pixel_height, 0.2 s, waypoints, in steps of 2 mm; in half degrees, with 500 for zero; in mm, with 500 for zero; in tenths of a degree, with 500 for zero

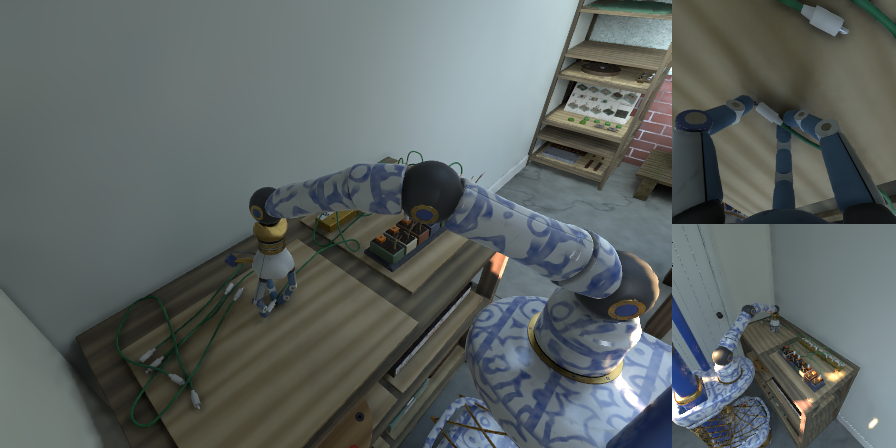R -162 668 553, -5 99 -12, 44 13 89, 27, tips 0 -47 147, 7 4 147, -8 4 147. Base. Camera 1537, -2 63 78, 100 3 0

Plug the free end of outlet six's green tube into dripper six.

R276297435469500516499t500500500i499500500m501500500 B500501500
